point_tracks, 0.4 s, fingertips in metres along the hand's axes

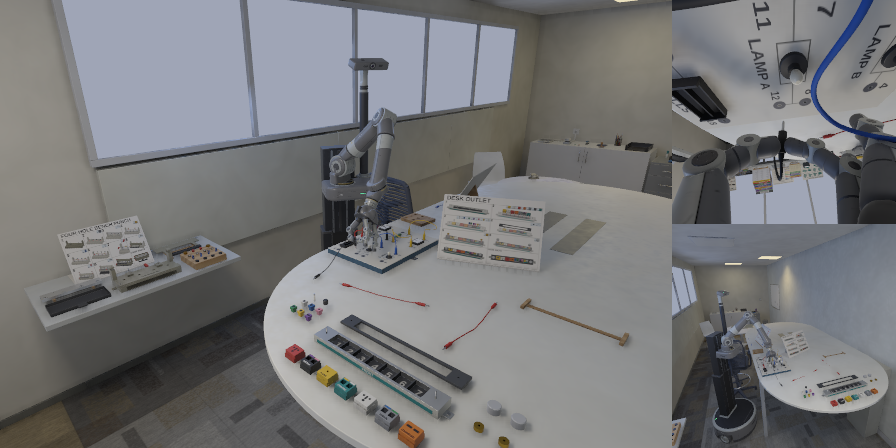R 90 81 1827, -37 91 -17, 63 11 -77, 4, tips 0 -17 158, 30 94 176, 0 11 161, -30 95 176. Base. Camera 798, -2 -94 -35
0: (364.4, 216.7, 1.848)
1: (353.2, 240.6, 1.837)
2: (356.7, 241.3, 1.818)
3 thumb: (0.000, -0.017, 0.158)
4 index: (0.030, 0.094, 0.176)
5 middle: (0.000, 0.011, 0.161)
6 ring: (-0.030, 0.095, 0.176)
base: (0.000, 0.000, 0.000)

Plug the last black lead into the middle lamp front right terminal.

0: (365.7, 218.8, 1.859)
1: (354.9, 242.6, 1.846)
2: (357.8, 243.2, 1.831)
3 thumb: (0.000, -0.009, 0.154)
5 middle: (0.000, -0.002, 0.153)
